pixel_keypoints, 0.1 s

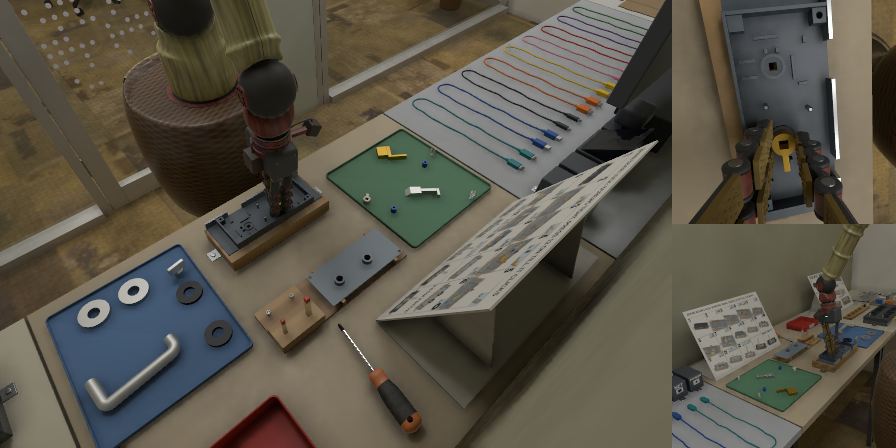R -122 -47 812, -8 53 84, -59 -71 39, 20. Base. Camera 1479, -1 -63 -77

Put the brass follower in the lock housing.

R435403505443472502436458500 B500500500
